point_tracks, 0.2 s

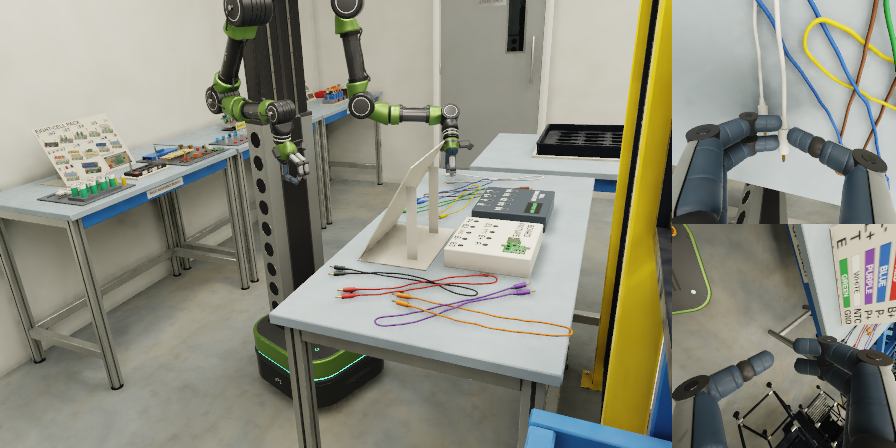R -119 -138 1756, 43 90 -8, 53 -32 -78, 18, tips 0 -19 130, 12 17 131, -12 17 131. L 450 -185 2068, 8 95 31, -13 32 -94, 5, tips 0 11 127, 12 -10 130, -12 -11 130. Base. Camera 1505, -7 -93 -36
0: (283.7, 148.8, 1.765)
1: (296.2, 183.3, 1.771)
2: (301.8, 178.9, 1.741)
3: (0.000, -0.019, 0.130)
4: (0.012, 0.017, 0.131)
5: (-0.012, 0.017, 0.131)
10: (450.2, 144.9, 2.030)
11: (450.8, 176.2, 2.056)
12: (450.3, 174.7, 2.080)
13: (0.000, 0.011, 0.127)
14: (0.012, -0.010, 0.130)
15: (-0.012, -0.011, 0.130)
base: (0.000, 0.000, 0.000)

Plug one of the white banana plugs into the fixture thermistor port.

0: (283.6, 148.9, 1.765)
1: (296.1, 183.5, 1.771)
2: (301.7, 179.0, 1.741)
10: (447.3, 142.1, 1.965)
11: (451.4, 174.4, 1.982)
12: (451.6, 173.5, 2.001)
13: (0.000, 0.005, 0.124)
14: (0.012, -0.005, 0.127)
15: (-0.012, -0.005, 0.128)
